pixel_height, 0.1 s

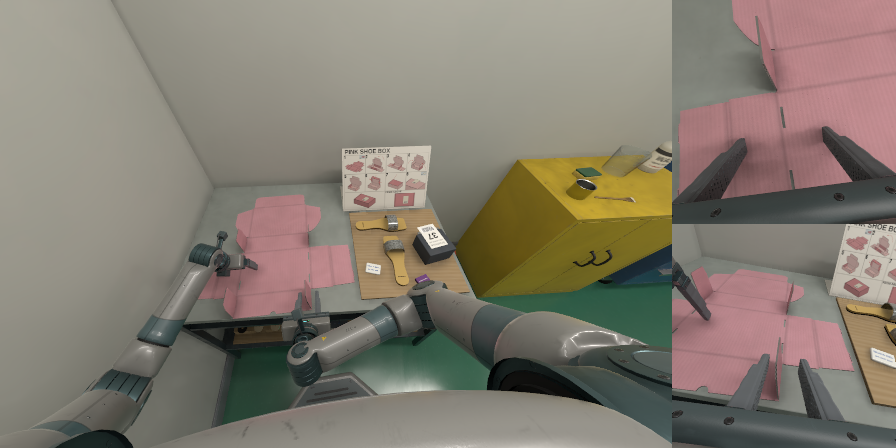R -91 738 297, -8 56 82, 99 -1 10, 45. L -387 807 440, -3 93 37, 99 0 10, 116. Base. Head -8 50. Camera 834, 0 77 64, 100 0 0

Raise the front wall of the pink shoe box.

R308294080500500500500 L240269008501500500500 B500500500
